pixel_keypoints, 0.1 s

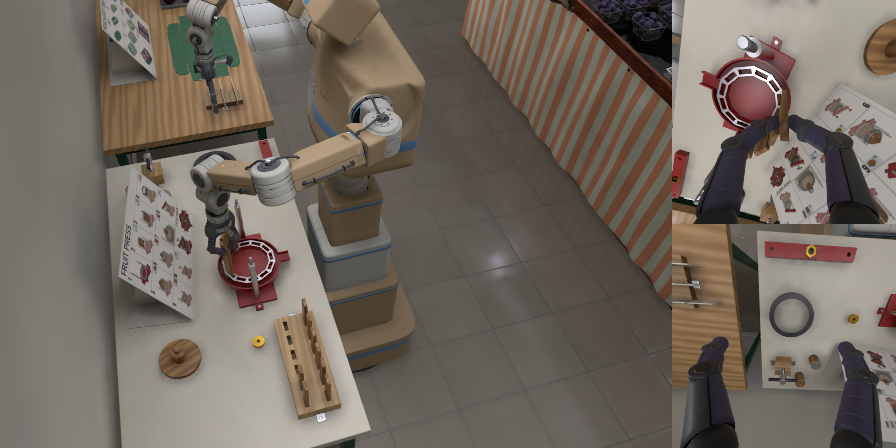R -414 -429 1939, -1 64 77, 29 74 -61, 126, tips 0 -74 146, 0 74 147. L -317 74 1664, -1 64 76, -71 53 -46, 4, tips 0 11 145, 0 -10 146. Base. Camera 1537, 1 -64 -77

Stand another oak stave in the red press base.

R370263500i500500500 L384494517387535518392531516t500489495i500518492 B500500500
